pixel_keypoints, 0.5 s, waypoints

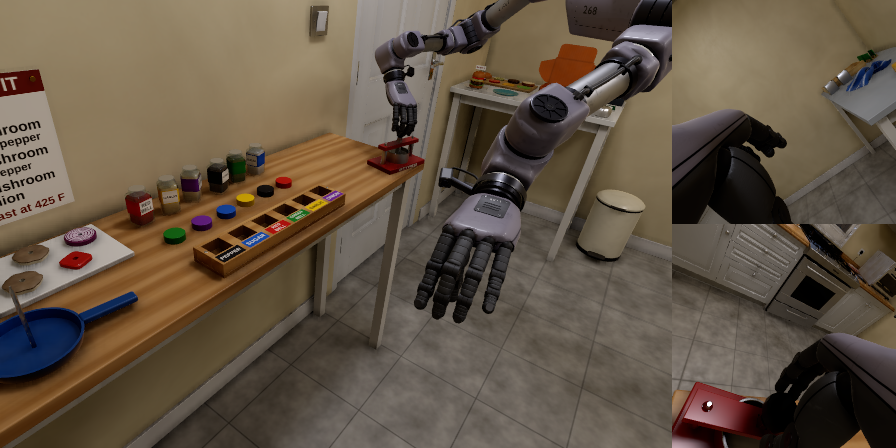R 202 -295 1309, -9 85 51, 42 50 -76, 43, tips 15 18 124, 23 75 126, 5 76 126, -13 76 121, -34 76 109. L 127 87 503, -29 95 7, 44 7 90, 96, tips 15 12 123, 26 -105 124, 5 -106 125, -16 -106 122, -40 -102 103. Base. Camera 1383, 8 -86 -51

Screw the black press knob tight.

R571297500555351497574361503t500500500i500500500m500500500r500500500l500500500 L637465499614602500593616500 B501500500
